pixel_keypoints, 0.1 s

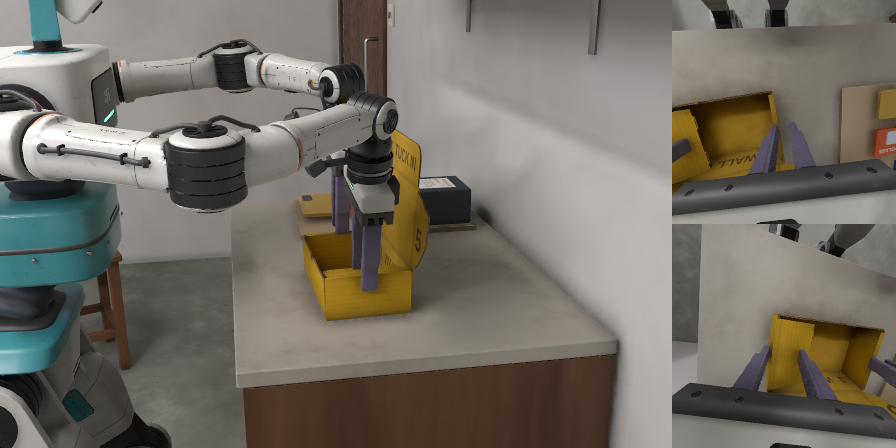R 44 75 1168, -2 87 49, -19 -48 86, 52. L 8 -2 1352, -1 90 45, -19 -44 88, 21. Base. Camera 1337, -2 -95 -31

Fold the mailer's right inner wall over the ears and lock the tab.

R529479517534600501523571505 L505415503501498505506515501 B500500500
